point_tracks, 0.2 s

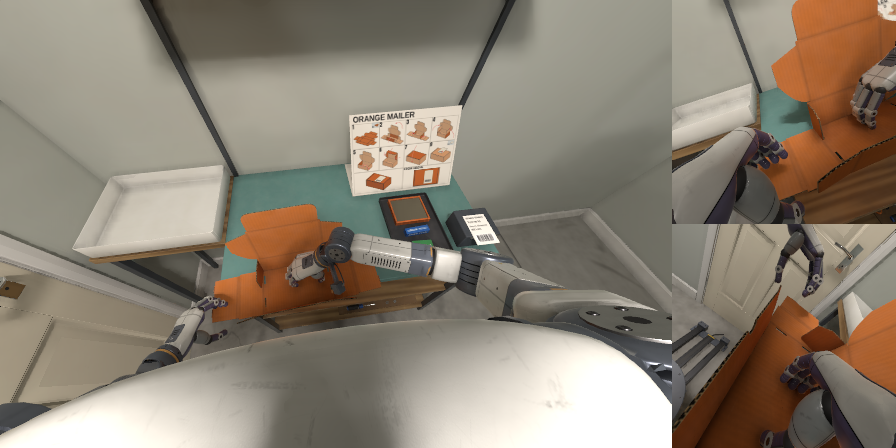R -90 182 717, 0 54 84, -99 11 -7, 61, tips 17 8 124, 22 85 125, 4 83 124, -12 85 121, -28 87 109. L -313 263 616, 35 25 90, 20 92 -34, 58, tips 15 -14 125, 21 -86 126, 4 -88 125, -12 -87 121, -28 -88 109. Base. Head -9 57. Camera 1568, 0 -54 -84
0: (302.3, 265.6, 0.616)
1: (319.6, 278.3, 0.720)
2: (294.2, 281.6, 0.714)
3: (0.017, 0.008, 0.124)
4: (0.022, 0.085, 0.125)
5: (0.004, 0.083, 0.124)
6: (-0.012, 0.085, 0.121)
7: (-0.028, 0.087, 0.109)
10: (178.8, 325.5, 0.508)
11: (221.8, 334.0, 0.603)
12: (220.9, 303.8, 0.629)
13: (0.015, -0.014, 0.125)
14: (0.021, -0.086, 0.126)
15: (0.004, -0.088, 0.125)
16: (-0.012, -0.087, 0.121)
17: (-0.028, -0.088, 0.109)
base: (0.000, 0.000, 0.000)
head: (-0.151, 1.001)

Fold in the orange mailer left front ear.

0: (303.7, 266.5, 0.628)
1: (320.7, 278.8, 0.731)
2: (296.4, 282.0, 0.727)
3: (0.015, 0.010, 0.124)
4: (0.021, 0.084, 0.125)
5: (0.004, 0.084, 0.125)
10: (182.2, 352.8, 0.500)
11: (225.0, 352.4, 0.603)
12: (222.9, 321.3, 0.622)
13: (0.015, -0.010, 0.125)
14: (0.021, -0.084, 0.126)
15: (0.004, -0.085, 0.125)
16: (-0.012, -0.085, 0.121)
17: (-0.028, -0.087, 0.109)
head: (-0.150, 1.000)
